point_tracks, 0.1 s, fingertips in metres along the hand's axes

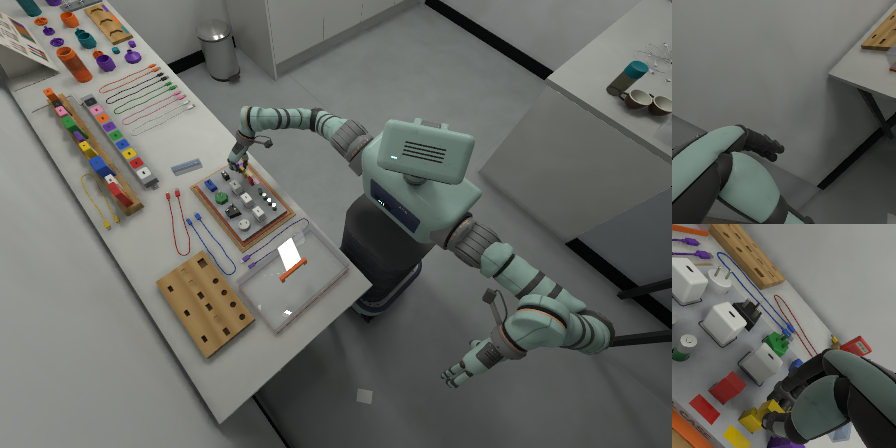R -348 -204 1128, -6 43 90, -75 57 -32, 6, tips 13 27 104, 19 46 105, 6 45 106. L 270 296 668, -6 44 90, 72 -60 34, 81, tips 13 10 103, 18 -89 104, 3 -90 105. Base. Camera 1019, 6 -44 -90
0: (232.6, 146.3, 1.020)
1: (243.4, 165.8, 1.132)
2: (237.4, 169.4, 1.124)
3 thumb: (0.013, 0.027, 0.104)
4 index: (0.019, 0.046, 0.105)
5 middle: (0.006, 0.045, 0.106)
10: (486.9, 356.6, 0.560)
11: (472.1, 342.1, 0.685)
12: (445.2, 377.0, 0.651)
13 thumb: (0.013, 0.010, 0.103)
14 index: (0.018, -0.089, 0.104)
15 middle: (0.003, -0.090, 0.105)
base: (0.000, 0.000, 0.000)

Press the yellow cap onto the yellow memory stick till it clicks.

0: (233.3, 147.6, 1.026)
1: (243.2, 167.2, 1.137)
2: (238.6, 170.0, 1.131)
3 thumb: (0.014, 0.039, 0.101)
4 index: (0.018, 0.040, 0.103)
5 middle: (0.005, 0.039, 0.103)
10: (486.8, 356.6, 0.560)
11: (472.1, 342.1, 0.685)
12: (445.1, 377.0, 0.651)
